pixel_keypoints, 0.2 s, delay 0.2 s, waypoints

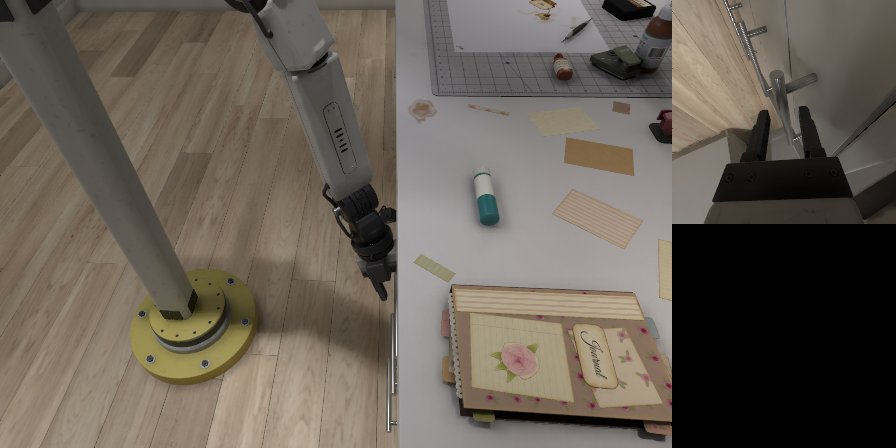R 102 116 806, 38 81 45, 90 -22 -36, 33. Camera 721, -4 -67 -74

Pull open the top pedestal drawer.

R536529509546613508575605508
